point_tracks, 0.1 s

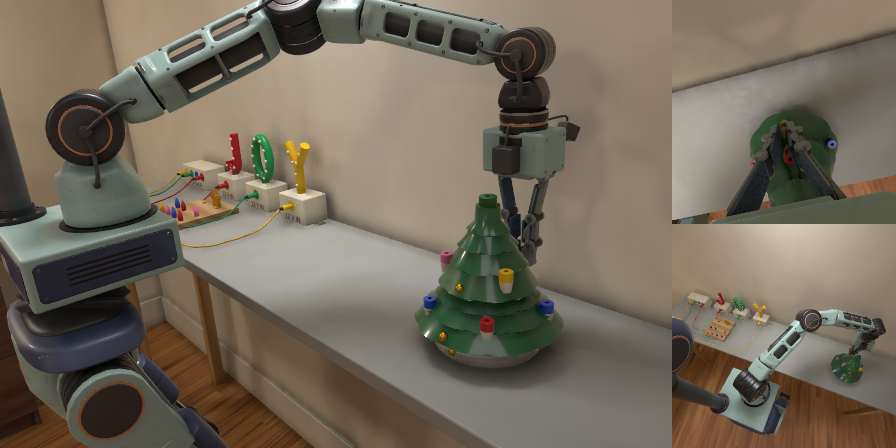R 272 41 819, 9 94 32, 64 19 -75, 12. Base. Camera 438, -8 -94 -32
0: (521.5, 171.3, 0.781)
1: (510.1, 248.1, 0.831)
2: (529.6, 253.2, 0.807)
base: (0.000, 0.000, 0.000)

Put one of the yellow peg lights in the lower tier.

0: (521.4, 174.7, 0.782)
1: (511.0, 251.4, 0.831)
2: (528.5, 256.1, 0.810)
